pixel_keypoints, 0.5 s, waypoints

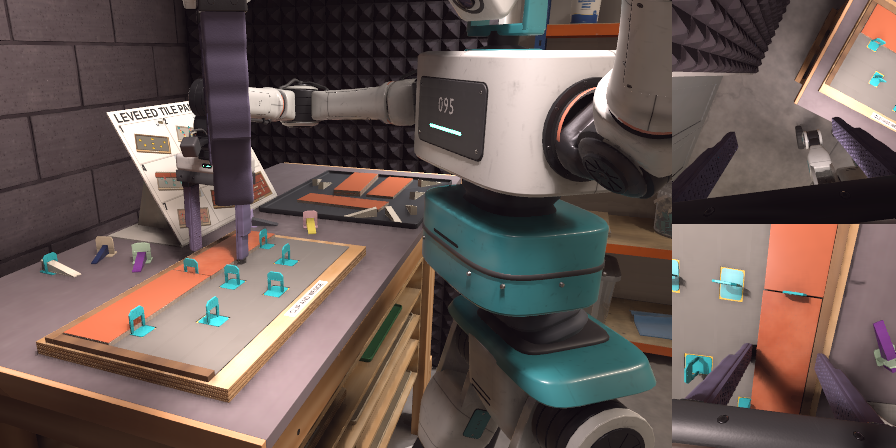R -209 41 954, -3 95 32, -93 -14 34, 86. L -84 -45 416, 0 95 31, -24 -30 92, 128. Base. Camera 1277, -1 -95 -31

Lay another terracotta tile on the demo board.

R391395528422499525366485529 L380164500 B500500500
